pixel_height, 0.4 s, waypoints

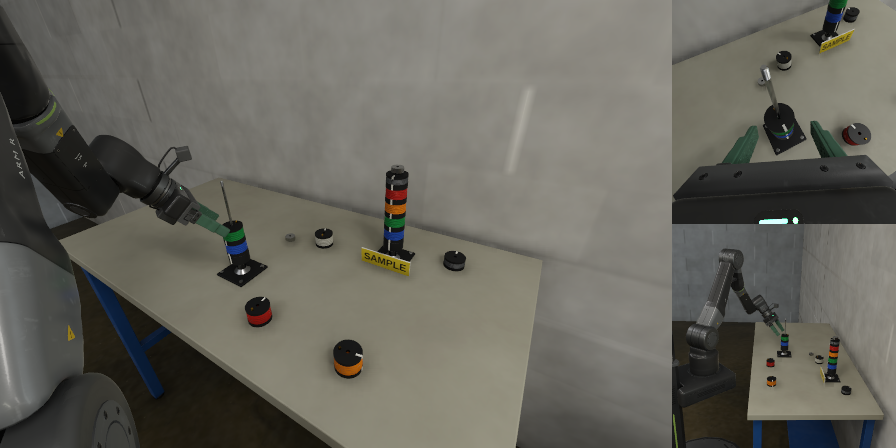R -278 327 603, 54 76 36, 56 0 -83, 75. Camera 481, -2 49 87, 100 4 0

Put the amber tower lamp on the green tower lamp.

R208224226500461500500
